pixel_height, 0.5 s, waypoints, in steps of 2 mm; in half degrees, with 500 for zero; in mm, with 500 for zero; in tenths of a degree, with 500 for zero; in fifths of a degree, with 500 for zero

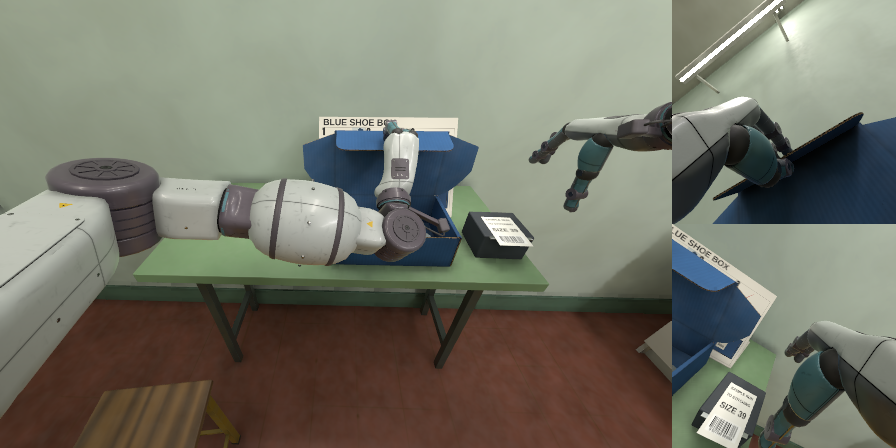R 461 247 491, 1 96 26, 4 -26 96, 119, tips 21 -14 152, 30 130 154, 6 130 154. L 137 212 598, 2 11 99, 0 99 -11, 1, tips 22 -48 153, 32 -69 155, 5 -70 156. Base. Head 2 37. Camera 1253, 0 60 80, 100 0 0

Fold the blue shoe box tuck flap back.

R553177502500500500500t500500500i500500500m500500500 L391152508493500500506t500506500i501496499m500498498 B500500500
